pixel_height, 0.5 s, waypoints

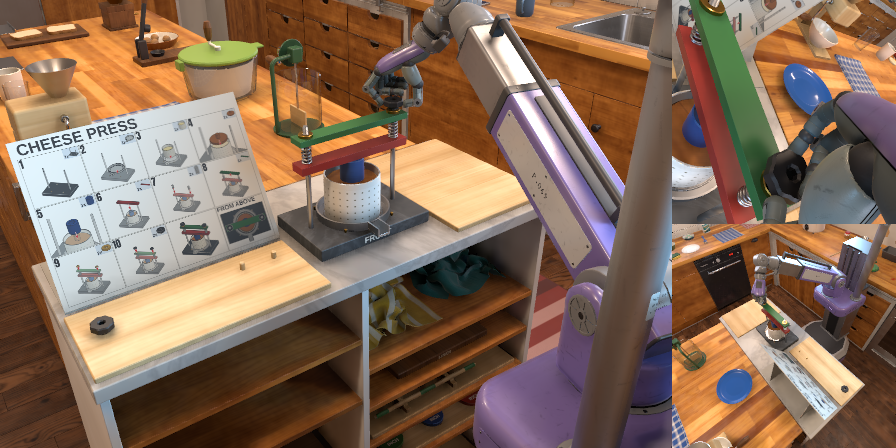R 98 468 1245, 1 100 0, -96 1 26, 18, tips 18 22 105, 17 74 106, 7 37 87, -9 32 79, -18 32 70. Camera 698, -2 50 86, 100 3 0

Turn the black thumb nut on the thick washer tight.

R393107230499537500482t500509498i501491497m500496493r500498494l503499493
